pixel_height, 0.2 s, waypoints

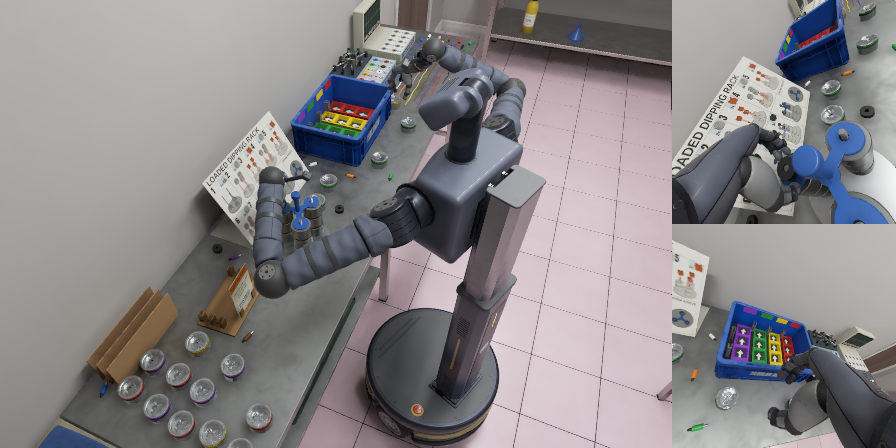R 189 992 1533, -7 100 -6, -63 0 78, 42, tips 15 18 125, 24 75 126, 6 75 125, -10 40 66, -22 39 60. L -221 1122 1125, 1 100 -1, 21 -1 -98, 41, tips 16 -19 124, 24 -75 126, 6 -75 125, -10 -40 61, -22 -40 55. Base. Camera 1305, -3 74 67, 100 4 0

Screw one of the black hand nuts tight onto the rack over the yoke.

R398092312500500500501t500500500i500501500m500500500r500500500l500500500 L280201183501490500499t500500500i500500499m500500500r500501503l501502503 B500500500
